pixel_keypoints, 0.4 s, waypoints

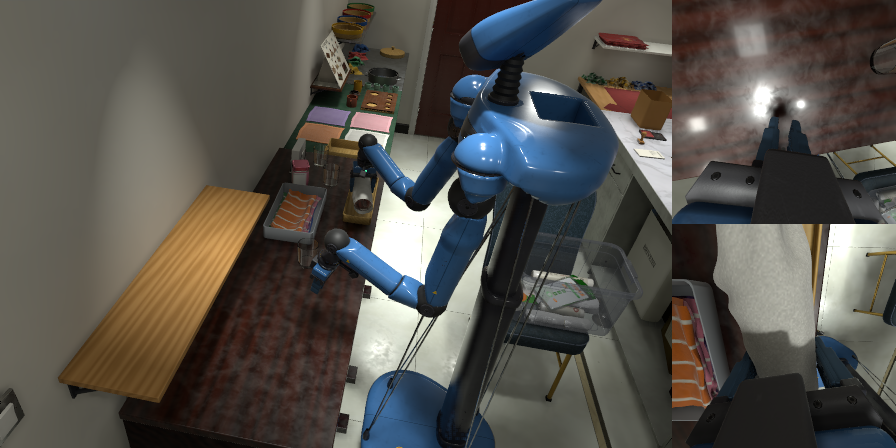R 110 -151 2160, -8 76 65, 100 4 7, 78. L -60 202 1639, -28 68 68, 48 -51 71, 17. Base. Camera 1247, 7 -82 -57

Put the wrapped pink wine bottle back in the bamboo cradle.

R528406519515441519534443515 L490557499483587499478597499 B500500500
